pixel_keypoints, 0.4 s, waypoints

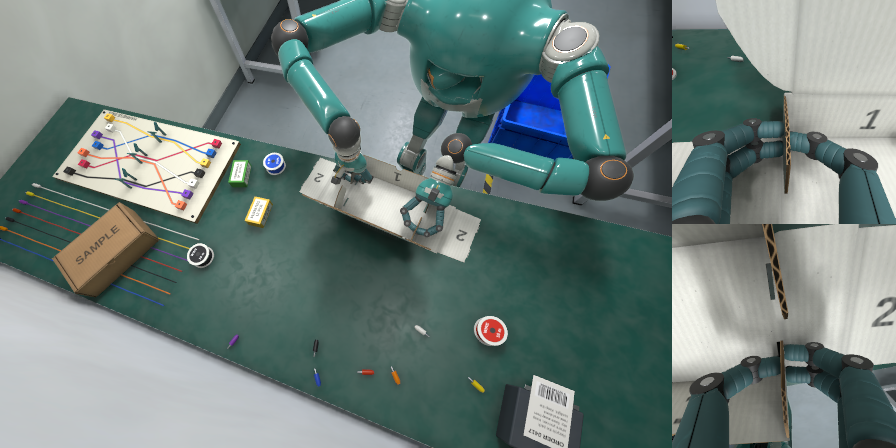R 56 -136 926, 16 31 94, -86 -43 29, 0, tips 0 -8 128, 12 6 131, -12 7 128. L 211 24 818, -36 89 27, -85 -43 29, 0, tips 0 9 129, 12 -7 129, -12 -6 131. Base. Camera 824, -12 -39 -91

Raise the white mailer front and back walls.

R514404510520436508515432508t500514491i500487490m500484493 L598451528574508529581513528t500486490i500514492m500513492 B500500500
